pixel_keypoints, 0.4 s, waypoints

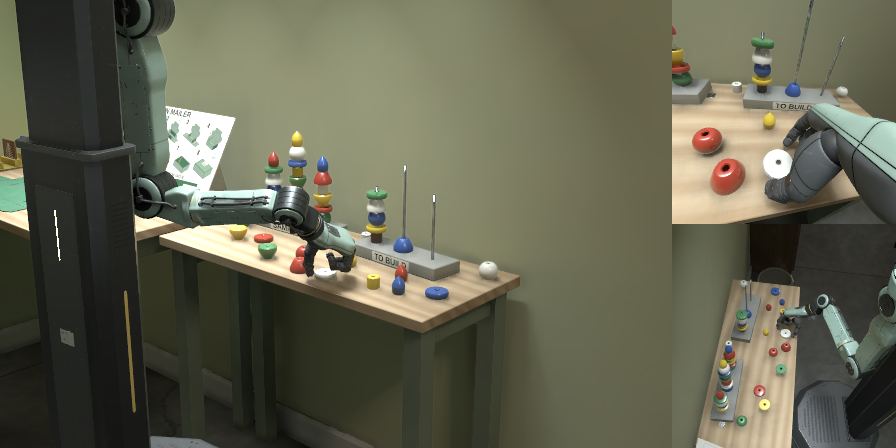R -21 106 2151, -15 74 65, 94 -10 33, 42, tips 20 14 149, 20 98 150, 8 53 89, -13 48 80. Camera 738, 0 -96 -28

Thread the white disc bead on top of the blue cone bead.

R497513503479571503500566502t500505500i500492500m500500500r500500500
